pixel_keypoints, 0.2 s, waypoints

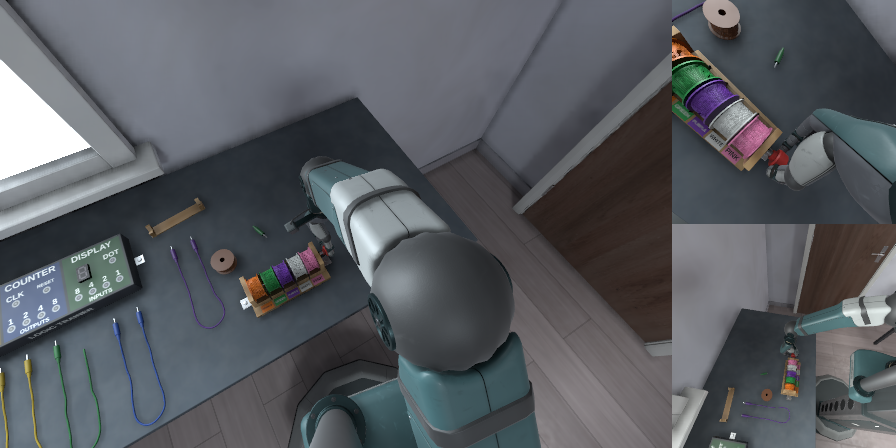R -21 57 736, 31 82 49, -42 -34 84, 11, tips 16 28 124, 15 63 126, 7 45 63. Base. Head 72 63. Camera 735, 0 -45 -89

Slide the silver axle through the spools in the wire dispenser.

R471474485490539502487533488t503534486i507464482m500500500 E500500
